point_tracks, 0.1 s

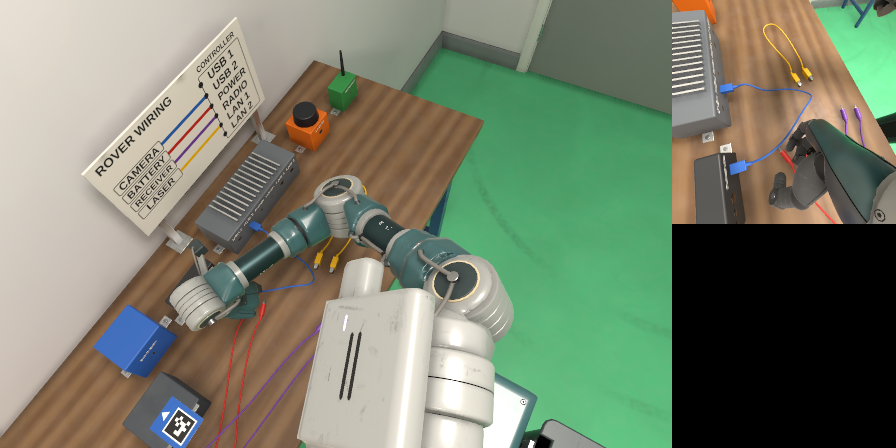R -233 159 970, -44 25 86, 88 -10 47, 20, tips 17 22 107, 17 72 108, 6 43 74, -10 40 66, -22 39 60. Base. Camera 1804, -11 -47 -88
0: (243.7, 288.6, 0.866)
1: (220.5, 296.6, 0.960)
2: (238.6, 293.5, 0.979)
3: (0.017, 0.022, 0.107)
4: (0.017, 0.072, 0.108)
5: (0.006, 0.043, 0.074)
6: (-0.010, 0.040, 0.066)
7: (-0.022, 0.039, 0.060)
base: (0.000, 0.000, 0.000)

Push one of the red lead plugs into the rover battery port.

0: (233.5, 302.5, 0.861)
1: (224.1, 304.3, 0.971)
2: (241.5, 302.9, 0.980)
3: (0.016, 0.024, 0.106)
4: (0.018, 0.067, 0.108)
6: (-0.010, 0.041, 0.066)
7: (-0.021, 0.039, 0.059)
